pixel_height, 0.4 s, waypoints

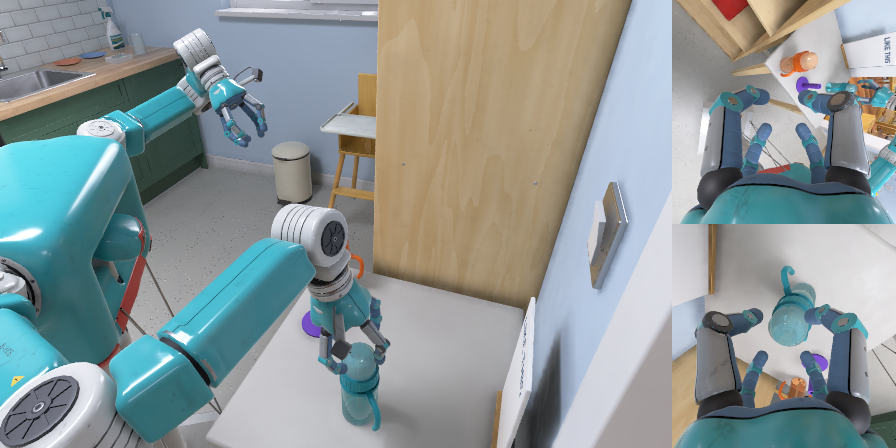R 16 496 416, 26 96 3, -73 18 66, 63, tips 0 -38 122, 37 0 123, 0 38 123, -38 0 123. L -195 359 895, 53 77 -36, 79 -60 -12, 46, tips 0 29 123, 30 0 123, 0 -30 123, -29 0 123. Base. Camera 657, -2 56 83, 100 3 0

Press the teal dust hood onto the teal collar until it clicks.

R333314229499500499511t500494501i507500500m500506500r493500500 L252133299500500500499t500499500i500500500m500500500r499500501 B500500500
